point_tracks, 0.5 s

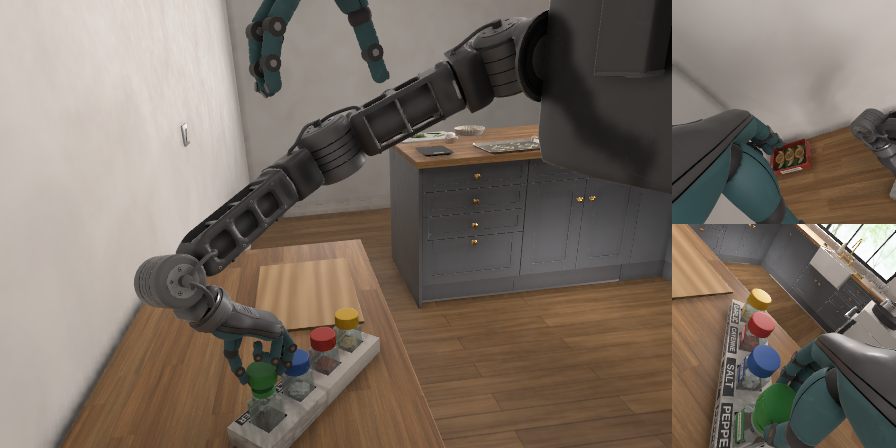R -119 232 725, 7 94 35, 89 -21 40, 39, tips 15 20 124, 24 75 125, 6 74 125, -10 43 56. L -10 -139 426, 6 94 35, 90 -21 39, 96, tips 15 12 123, 21 -106 124, 4 -106 125, -13 -107 122. Base. Camera 591, -6 -94 -35
0: (250.0, 302.8, 0.684)
1: (241.8, 375.7, 0.713)
2: (277.6, 362.9, 0.737)
3: (0.015, 0.020, 0.124)
4: (0.024, 0.075, 0.125)
5: (0.006, 0.074, 0.125)
6: (-0.010, 0.043, 0.056)
10: (313.5, -75.6, 0.385)
11: (377.6, 69.4, 0.449)
12: (264.2, 79.3, 0.404)
13: (0.015, 0.012, 0.123)
14: (0.021, -0.106, 0.124)
15: (0.004, -0.106, 0.125)
16: (-0.013, -0.107, 0.122)
base: (0.000, 0.000, 0.000)

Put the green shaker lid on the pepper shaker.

0: (250.1, 307.8, 0.685)
1: (246.5, 378.7, 0.717)
2: (273.2, 369.1, 0.735)
3: (0.017, 0.045, 0.118)
4: (0.022, 0.062, 0.122)
5: (0.006, 0.062, 0.121)
10: (313.5, -75.7, 0.385)
11: (377.6, 69.4, 0.449)
12: (264.2, 79.3, 0.404)
